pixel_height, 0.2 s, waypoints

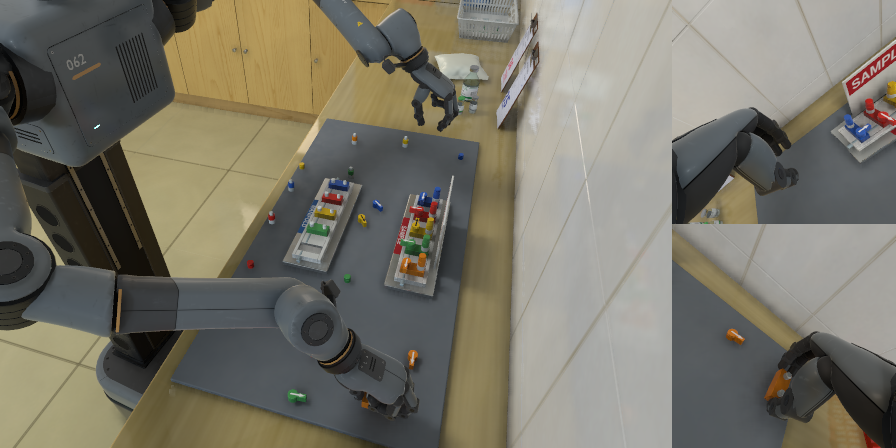R 68 703 340, 0 100 -1, 96 0 -28, 44, tips 17 15 124, 26 76 125, 6 75 124, -13 41 64. L 226 579 960, 0 100 0, -95 0 31, 30, tips 17 -24 123, 26 -70 125, 6 -70 125, -13 -40 67. Base. Camera 755, 0 69 72, 100 0 0

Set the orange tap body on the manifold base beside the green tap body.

R370373067500464500485t501510499i500494500m500495499r500500497 L430121175500500500501t500500500i500500500m500500500r500500500 B500500500
